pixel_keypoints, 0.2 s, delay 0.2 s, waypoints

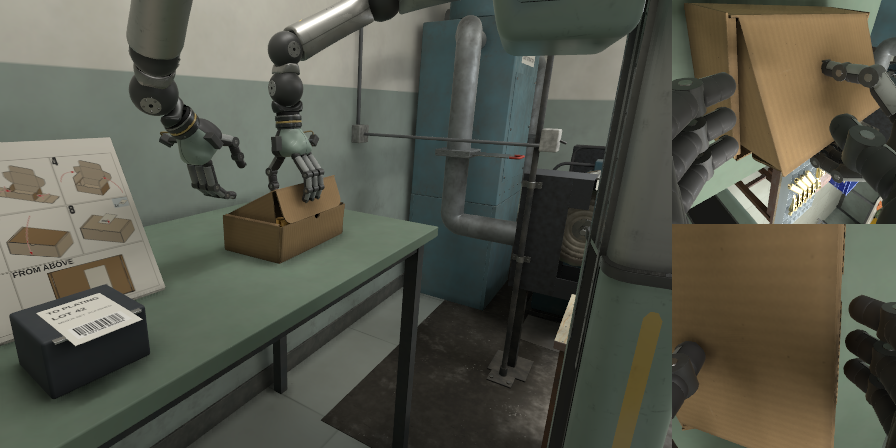R -98 -73 980, 6 97 22, 84 7 -53, 91, tips 0 -61 143, 23 48 146, 0 48 147, -23 48 147. L -221 -100 884, 36 52 78, 37 -84 39, 60, tips 0 39 145, 23 -38 147, 0 -39 146, -23 -38 146. Base. Camera 336, 2 -96 -28

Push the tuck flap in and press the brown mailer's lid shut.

R455387502448466492480462502t500539500i500500500m500500499r500499500 L360371500404404502385453498t500500500i500500500m500500500r500499500 B500500500
